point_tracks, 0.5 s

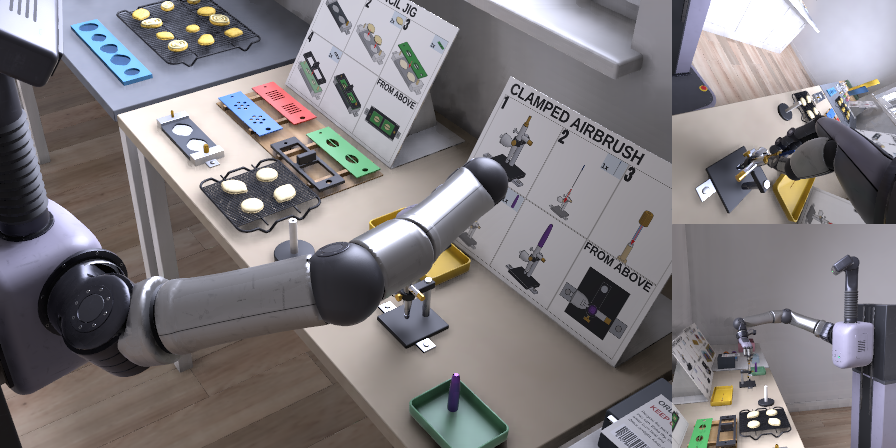R 112 55 1304, 1 80 60, -75 -39 53, 1, tips 13 32 104, 20 45 106, 5 47 105, -8 34 52. Base. Camera 972, -1 -80 -61
0: (413.6, 193.9, 1.231)
1: (415.6, 262.7, 1.298)
2: (404.2, 256.8, 1.309)
3: (0.013, 0.032, 0.104)
4: (0.020, 0.045, 0.106)
5: (0.005, 0.047, 0.105)
6: (-0.008, 0.034, 0.052)
base: (0.000, 0.000, 0.000)

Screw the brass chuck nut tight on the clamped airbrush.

0: (411.7, 193.3, 1.232)
1: (407.2, 263.2, 1.297)
2: (409.6, 254.9, 1.312)
3: (0.012, 0.040, 0.102)
4: (0.019, 0.042, 0.104)
5: (0.005, 0.042, 0.103)
6: (-0.008, 0.034, 0.050)
base: (0.000, 0.000, 0.001)
